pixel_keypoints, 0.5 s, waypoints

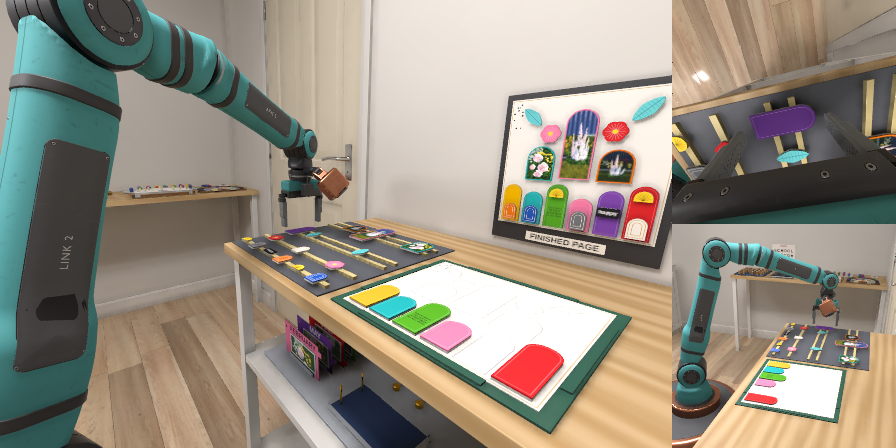R -104 -12 954, 0 97 22, 79 -14 60, 108. Base. Camera 249, 1 -97 -23

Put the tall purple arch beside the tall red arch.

R464444505447507505482498504 B500500500
